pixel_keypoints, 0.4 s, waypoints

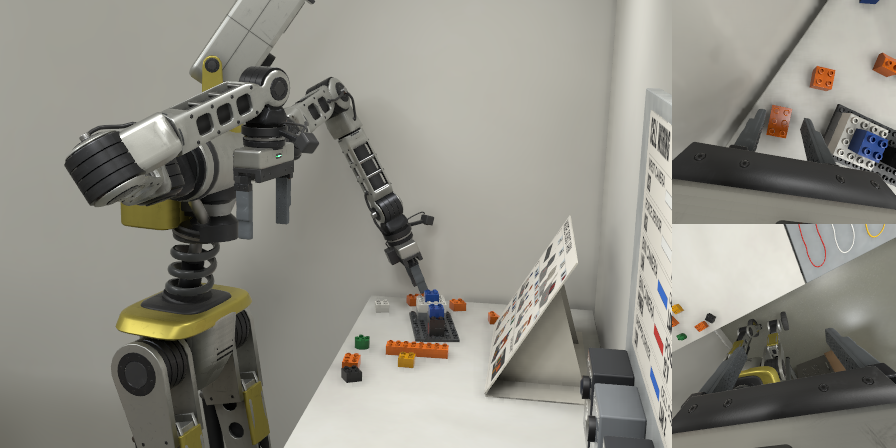R -110 -1 1492, -1 98 21, -41 19 -89, 110. L 201 145 2335, 38 88 28, 20 21 -96, 50. Base. Camera 687, 1 -98 -21

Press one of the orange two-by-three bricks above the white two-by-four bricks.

R428382500 L563525500586596500578584500 B500500500
